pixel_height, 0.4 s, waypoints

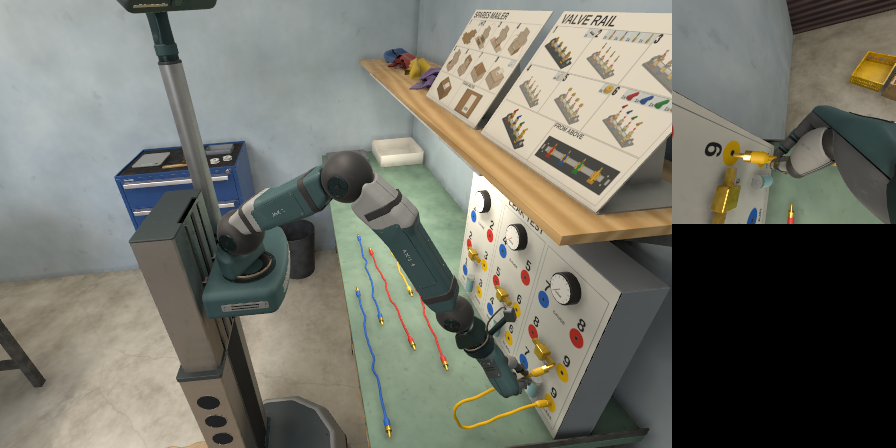R 374 725 507, 76 57 32, -4 52 -85, 0, tips 13 35 125, 17 51 126, 6 45 62. Base. Camera 909, -3 52 86, 100 6 0

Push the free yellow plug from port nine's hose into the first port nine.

R527378182512499527501t504521493i504479491m500500500 B500500500
